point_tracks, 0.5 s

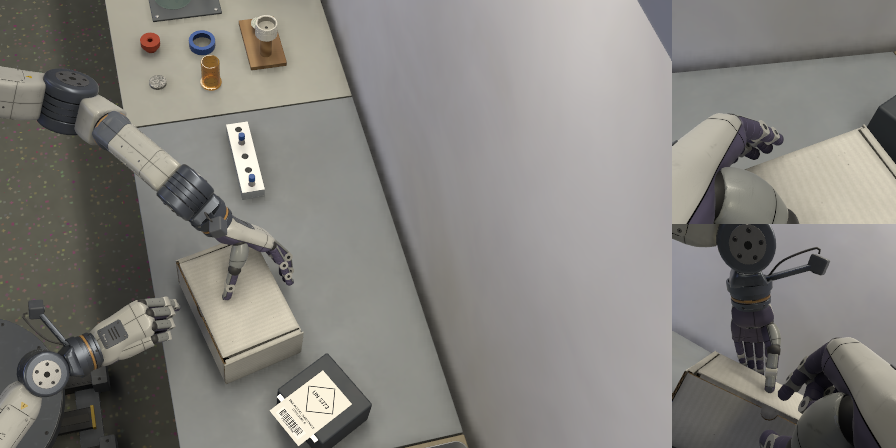R -287 153 1514, 49 -1 87, 71 -58 -41, 18, tips 15 24 124, 15 70 125, 6 44 74, -10 40 66, -22 39 60. L -138 108 1582, 4 91 42, -90 21 -38, 96, tips 17 9 122, 21 -106 124, 4 -106 125, -13 -107 122, -28 -104 102. Camera 1503, 8 -52 -85
0: (113.4, 321.6, 1.410)
1: (156.8, 320.1, 1.522)
2: (171.0, 308.0, 1.507)
3: (0.015, 0.024, 0.124)
4: (0.015, 0.070, 0.125)
5: (0.006, 0.044, 0.074)
6: (-0.010, 0.040, 0.066)
7: (-0.022, 0.039, 0.060)
10: (251.1, 222.7, 1.531)
11: (224.8, 292.8, 1.560)
12: (286.6, 276.9, 1.604)
13: (0.017, 0.009, 0.122)
14: (0.021, -0.106, 0.124)
15: (0.004, -0.106, 0.125)
16: (-0.013, -0.107, 0.122)
17: (-0.028, -0.104, 0.102)

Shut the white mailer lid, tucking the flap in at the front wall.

0: (121.5, 331.8, 1.403)
1: (167.7, 327.0, 1.512)
2: (176.2, 319.5, 1.503)
3: (0.016, 0.032, 0.122)
4: (0.016, 0.061, 0.123)
5: (0.006, 0.044, 0.073)
6: (-0.010, 0.040, 0.065)
7: (-0.021, 0.040, 0.059)
10: (253.1, 219.7, 1.520)
11: (226.9, 290.4, 1.549)
12: (289.2, 274.3, 1.593)
13: (0.014, 0.008, 0.122)
14: (0.021, -0.106, 0.125)
16: (-0.012, -0.107, 0.122)
